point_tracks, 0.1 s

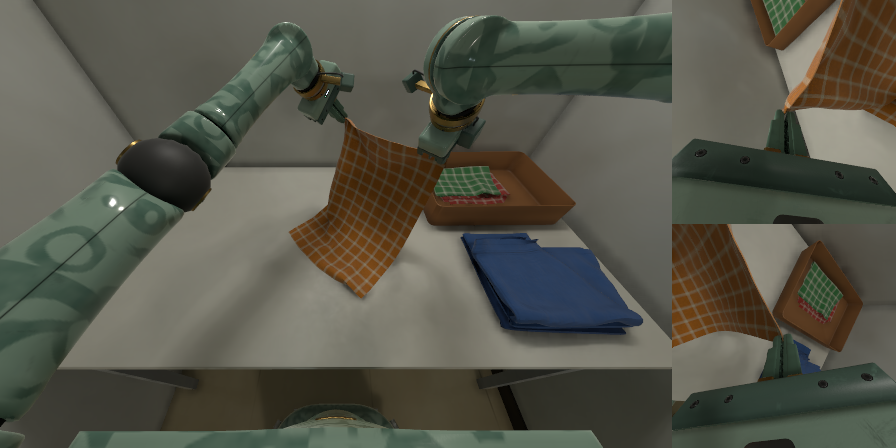R 214 -138 449, 31 23 92, 59 -81 1, 2. L 13 -275 572, 47 9 88, -48 86 17, 3. Base. Head 0 49. Camera 552, 0 -66 -75
0: (451.7, 113.3, 0.339)
1: (438.4, 158.6, 0.449)
2: (444.8, 149.9, 0.450)
10: (314.3, 85.5, 0.467)
11: (338.0, 119.4, 0.574)
12: (342.3, 111.1, 0.571)
base: (0.000, 0.000, 0.000)
head: (-0.001, 0.850)

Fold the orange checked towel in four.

0: (456.4, 102.8, 0.329)
1: (441.9, 151.6, 0.440)
2: (448.1, 143.0, 0.440)
10: (314.9, 77.6, 0.457)
11: (338.5, 114.0, 0.565)
12: (343.5, 104.3, 0.561)
